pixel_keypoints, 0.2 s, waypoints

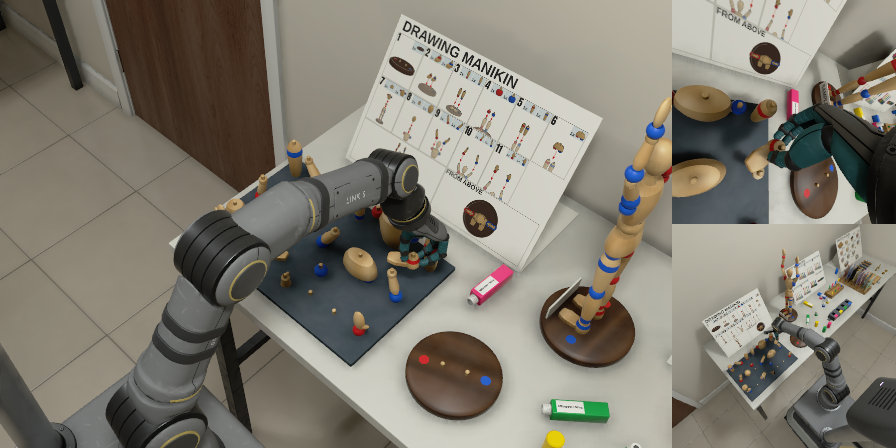R 127 53 1255, -27 65 71, 96 10 27, 17, tips 12 25 105, 20 54 105, 5 55 105. Base. Camera 1885, -1 -65 -76

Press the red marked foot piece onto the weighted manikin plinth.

R607477487575555485587554484t501508498i500497499m500496499 B500500500
